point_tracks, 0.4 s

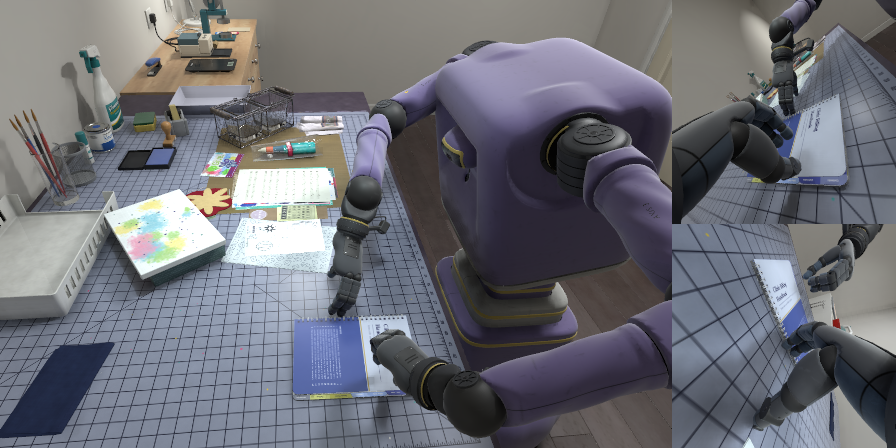R -3 133 861, -48 74 48, 12 59 -80, 83, tips 17 -11 104, 26 92 107, 7 92 107. L 89 229 687, -20 57 80, 52 75 -40, 26, tips 17 -19 106, 26 -61 107, 7 -61 107. Camera 646, 2 -79 -61
0: (364.1, 246.6, 0.804)
1: (330.9, 271.8, 0.902)
2: (336.9, 308.4, 0.820)
3: (0.017, -0.011, 0.104)
4: (0.026, 0.092, 0.107)
5: (0.007, 0.092, 0.107)
10: (417.1, 340.1, 0.591)
11: (398.9, 379.3, 0.677)
12: (382.4, 353.5, 0.696)
13: (0.017, -0.019, 0.106)
14: (0.026, -0.061, 0.107)
15: (0.007, -0.061, 0.107)

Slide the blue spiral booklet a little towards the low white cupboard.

0: (365.9, 249.3, 0.801)
1: (331.7, 274.7, 0.897)
2: (339.0, 311.7, 0.816)
3: (0.017, -0.010, 0.104)
4: (0.026, 0.093, 0.106)
10: (419.6, 347.4, 0.581)
11: (401.0, 386.1, 0.668)
12: (384.5, 359.6, 0.687)
14: (0.026, -0.062, 0.107)
15: (0.007, -0.062, 0.106)
